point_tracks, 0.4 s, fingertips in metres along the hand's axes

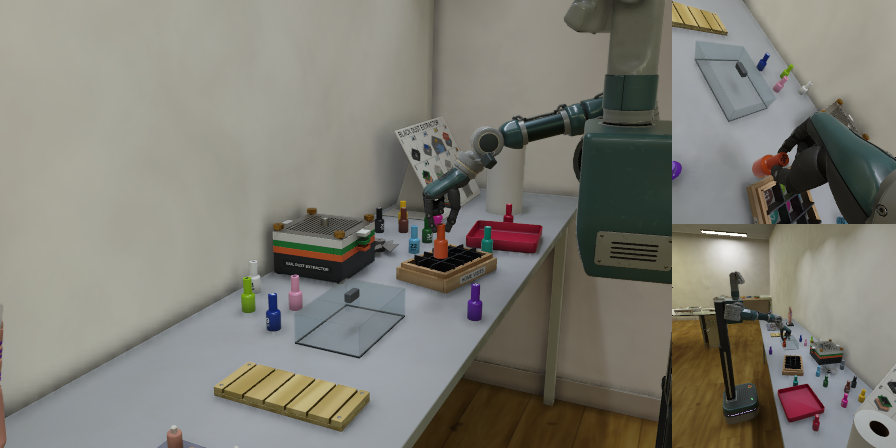R 242 7 1551, 1 96 27, -100 2 -2, 6, tips 15 30 124, 16 59 126, 7 44 65, -10 41 57, -21 40 52. Base. Camera 1488, -2 -96 -27
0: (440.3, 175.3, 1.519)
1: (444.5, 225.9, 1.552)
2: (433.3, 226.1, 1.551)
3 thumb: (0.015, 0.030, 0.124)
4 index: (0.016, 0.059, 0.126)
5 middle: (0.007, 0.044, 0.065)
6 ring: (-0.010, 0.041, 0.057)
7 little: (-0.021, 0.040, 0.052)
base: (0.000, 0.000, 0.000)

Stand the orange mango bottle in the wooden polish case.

0: (451.7, 166.2, 1.607)
1: (454.2, 214.2, 1.639)
2: (446.1, 214.4, 1.639)
3 thumb: (0.016, 0.046, 0.120)
4 index: (0.018, 0.044, 0.120)
5 middle: (0.007, 0.045, 0.063)
6 ring: (-0.010, 0.042, 0.056)
7 little: (-0.022, 0.042, 0.051)
